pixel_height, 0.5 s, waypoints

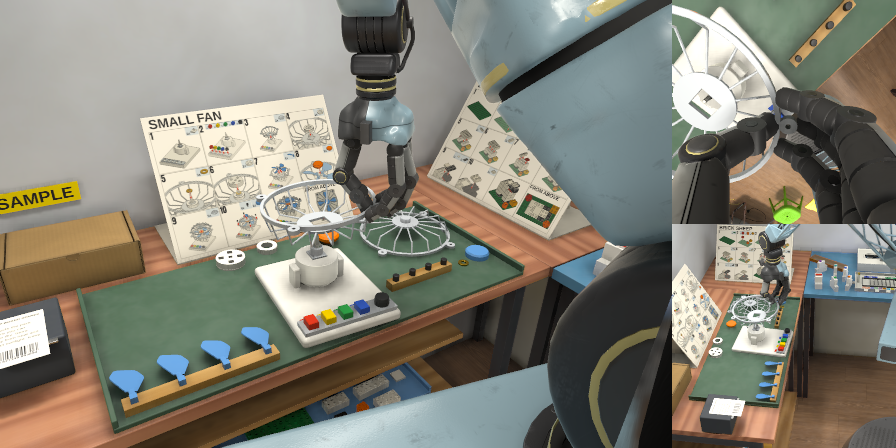R 71 364 774, 5 100 -1, 95 -5 -31, 15, tips 0 -17 174, 30 0 174, 0 22 178, -30 -1 175. Camera 566, 1 46 89, 100 -1 0

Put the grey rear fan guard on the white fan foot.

R374219170503500511485t500522489i500494497m500478492r500492495
